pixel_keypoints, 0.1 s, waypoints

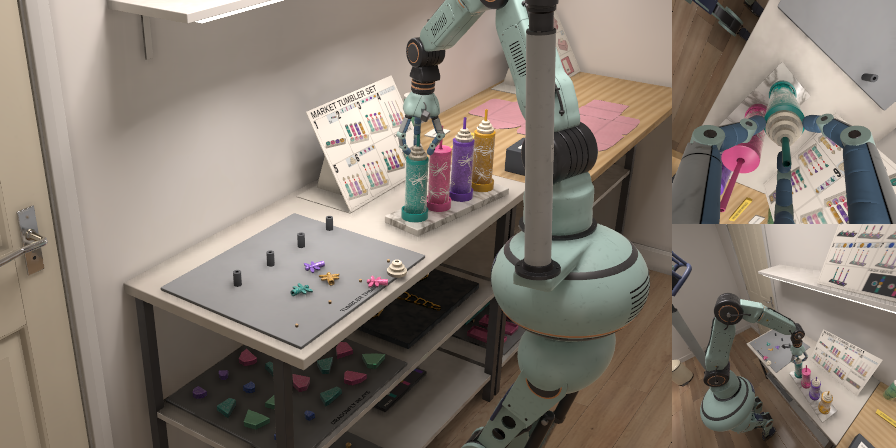R 213 -198 2297, -3 90 44, -87 -24 43, 49, tips 0 -32 147, 28 16 147, -28 16 147. Base. Camera 1057, 0 -90 -44

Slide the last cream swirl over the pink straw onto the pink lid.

R585284488595356488568347489t500500500i500500500m499501500 B500500500
